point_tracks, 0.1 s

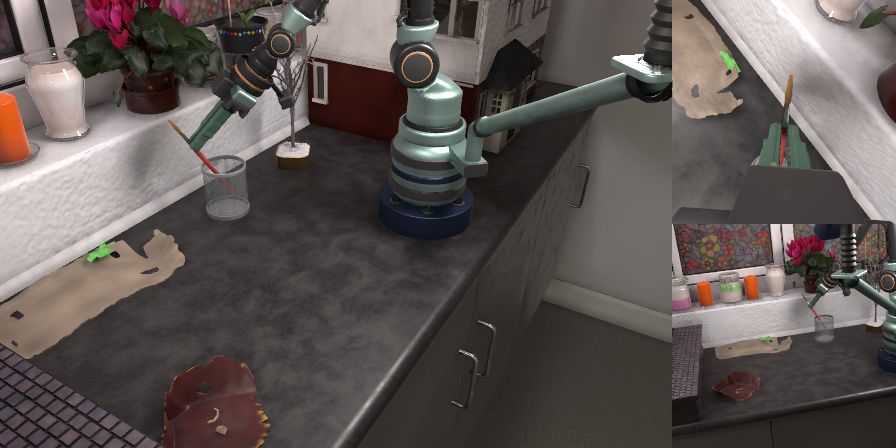R -243 -145 1043, -67 64 38, -25 -67 70, 6. Camera 584, 0 -85 -53
0: (237.7, 90.5, 0.998)
1: (196.8, 144.6, 1.034)
2: (195.5, 136.0, 1.052)

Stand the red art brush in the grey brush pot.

0: (237.6, 90.4, 0.998)
1: (197.7, 151.3, 1.020)
2: (194.5, 129.5, 1.066)
